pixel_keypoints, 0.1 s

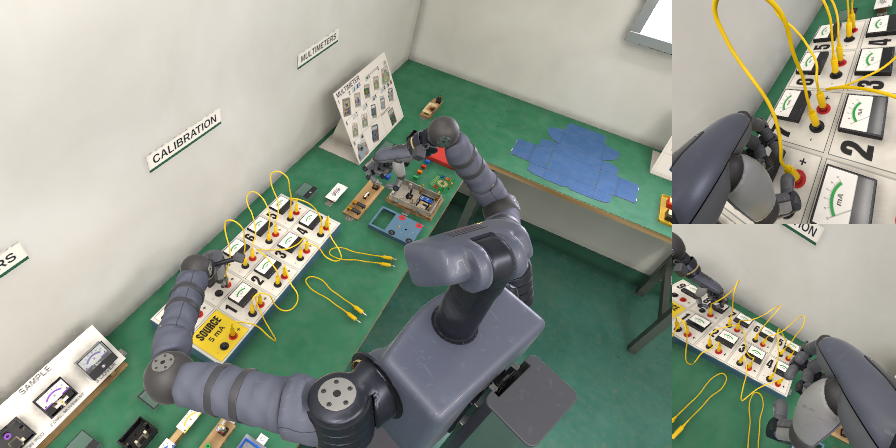R 116 -99 1207, -19 79 59, -87 -41 27, 14, tips 17 26 106, 17 67 108, 6 43 74, -10 40 66, -21 39 60. L -318 151 1325, 15 63 76, 24 73 -65, 11, tips 17 -28 107, 18 -65 107, 6 -43 74, -10 -41 63, -22 -39 57. Base. Camera 1178, 9 -67 -73

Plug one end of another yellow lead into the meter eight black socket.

R555382500550447499536438501t500499500i500500500m500500500r500500500l500500500 L369537487384581486383565491t500501499i500499500m500500500r500500502l500500502 B500500500
